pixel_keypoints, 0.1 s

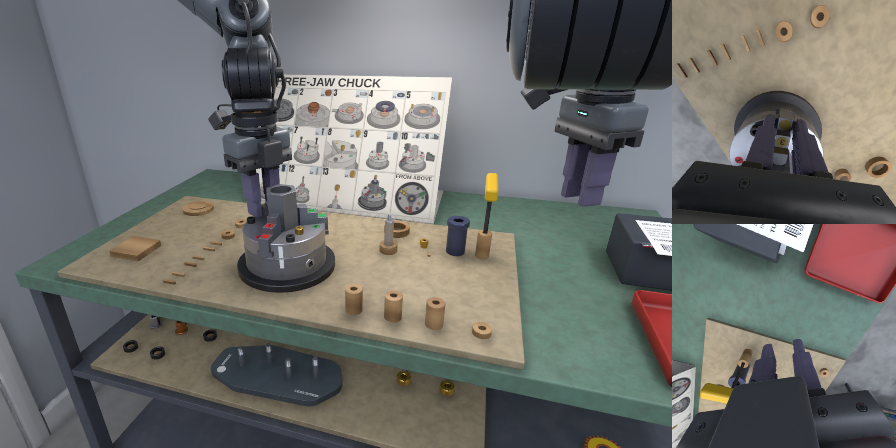R 334 -43 592, 2 90 43, 20 42 -89, 24. L -120 -31 721, 2 90 43, 75 -30 59, 24. Base. Camera 382, -2 -90 -43

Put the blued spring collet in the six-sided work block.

R746309515711429535744457491 L419349492 B500500500
